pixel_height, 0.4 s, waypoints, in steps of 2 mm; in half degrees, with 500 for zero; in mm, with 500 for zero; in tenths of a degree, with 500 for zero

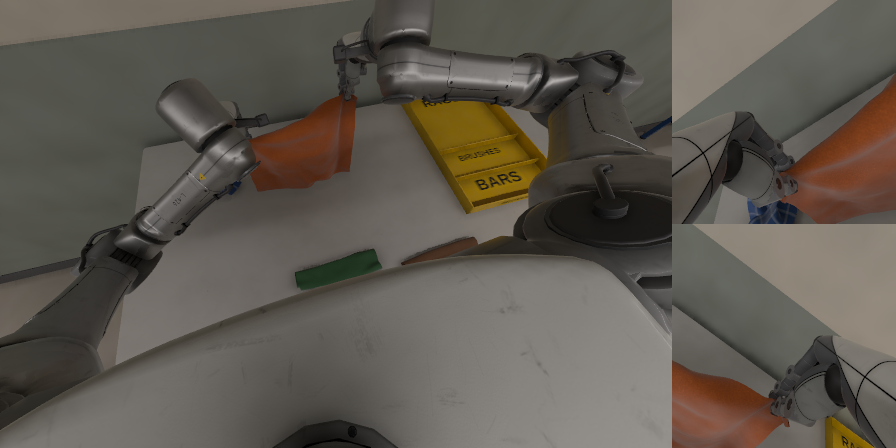R 25 334 503, -8 99 12, -32 -14 94, 0, tips 17 43 135, 26 53 135, 6 52 136, -11 47 60. L -224 413 420, -1 99 14, 32 14 -94, 0, tips 17 -40 135, 27 -52 135, 7 -52 135, -11 -47 60. Base. Camera 1462, 0 90 44, 100 0 0

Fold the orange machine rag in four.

R348096563496500499500t503521492i496490496m500491495r500500500 L246150522496500499500t502480492i496509496m498509495r500500500 B500500500
